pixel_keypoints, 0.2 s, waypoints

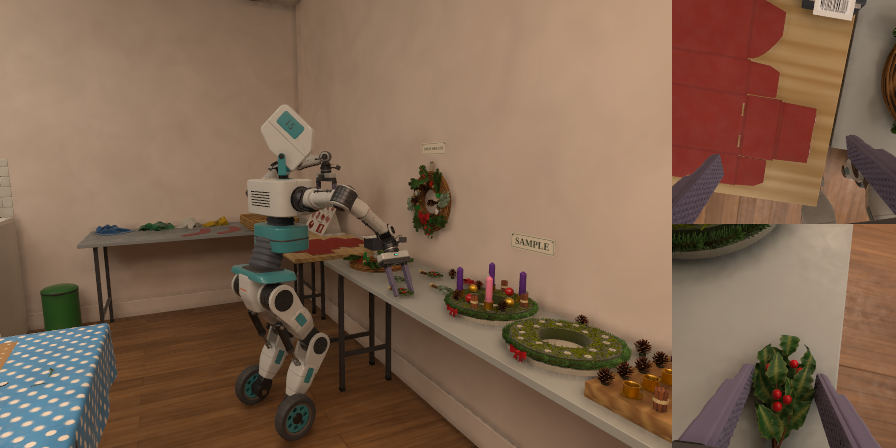R 272 273 1694, 24 92 -32, -89 8 -44, 63. L -55 -132 2468, 2 99 14, 64 10 -76, 128. Base. Camera 535, -2 -99 -14

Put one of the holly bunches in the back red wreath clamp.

R558558500573599498559602501 L489434500 B500500500
